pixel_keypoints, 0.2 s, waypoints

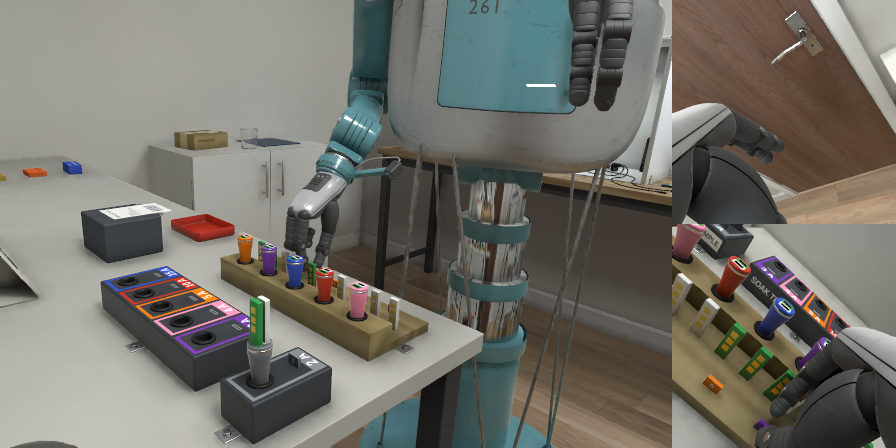R -38 57 781, -5 98 19, -68 11 -72, 4, tips 15 33 124, 16 60 125, 6 44 75. L 207 -112 422, -4 96 28, 39 -24 89, 96, tips 15 12 123, 21 -106 124, 4 -106 125. Base. Camera 313, 4 -96 -28

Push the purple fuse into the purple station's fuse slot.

R484443499480555502469558502t500500500i500500500m500500499 L774100501 B500500500
